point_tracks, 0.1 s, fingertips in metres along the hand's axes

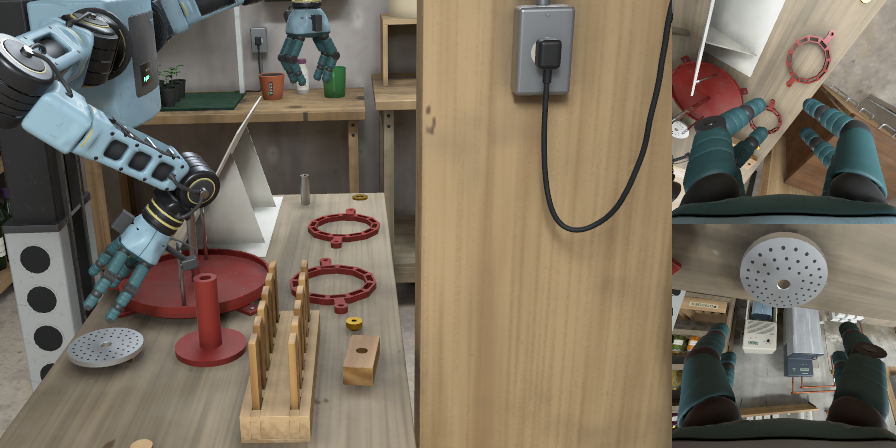R -357 103 1200, -63 77 10, 23 31 -92, 112, tips 19 -66 131, 19 66 131, -19 66 131, -19 -66 131. L -54 -301 1583, 3 94 33, 87 -19 46, 38, tips 19 27 131, 19 -27 131, -19 -27 131, -19 27 131. Base. Camera 596, -3 -94 -33
0: (150.5, 230.0, 1.188)
1: (104.6, 273.6, 1.261)
2: (101.1, 307.3, 1.140)
3 thumb: (0.019, -0.066, 0.131)
4 index: (0.019, 0.066, 0.131)
5 middle: (-0.019, 0.066, 0.131)
6 ring: (-0.019, -0.066, 0.131)
10: (306.2, 14.1, 1.544)
11: (321.1, 73.6, 1.596)
12: (296.0, 76.4, 1.570)
13 thumb: (0.019, 0.027, 0.131)
14 index: (0.019, -0.027, 0.131)
15 middle: (-0.019, -0.027, 0.131)
16 ring: (-0.019, 0.027, 0.131)
base: (0.000, 0.000, 0.000)

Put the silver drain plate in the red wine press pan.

0: (147.8, 253.4, 1.199)
1: (103.1, 295.6, 1.272)
2: (99.4, 331.3, 1.151)
10: (306.5, 14.1, 1.544)
11: (321.4, 73.7, 1.596)
12: (296.2, 76.5, 1.570)
